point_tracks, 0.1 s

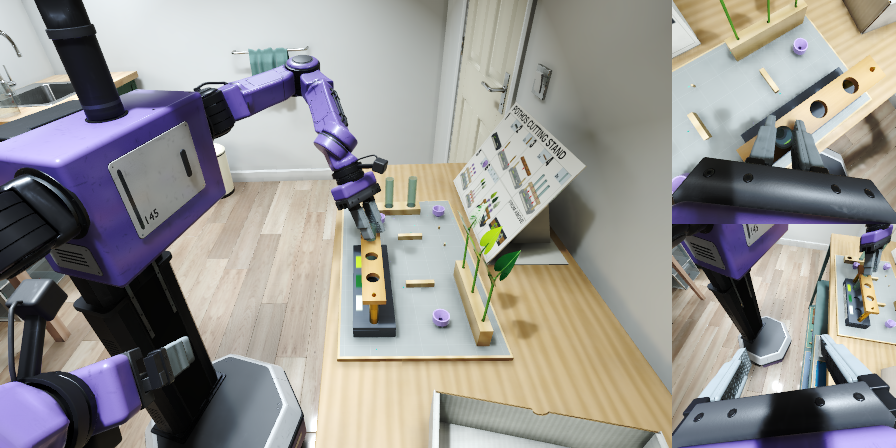R -214 155 398, -4 11 99, 94 -33 8, 94. L 82 15 828, 40 90 17, -73 43 -53, 24. Base. Camera 1449, -6 -82 -57
0: (56.1, 412.7, 0.279)
1: (81.8, 387.6, 0.393)
2: (186.6, 349.4, 0.402)
10: (350.8, 180.1, 0.807)
11: (365.1, 234.1, 0.816)
12: (378.6, 225.4, 0.839)
base: (0.000, 0.000, 0.000)

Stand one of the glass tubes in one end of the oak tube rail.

0: (56.0, 412.6, 0.279)
1: (81.7, 387.5, 0.393)
2: (186.5, 349.3, 0.402)
10: (350.8, 180.8, 0.807)
11: (366.1, 234.1, 0.818)
12: (377.7, 226.6, 0.838)
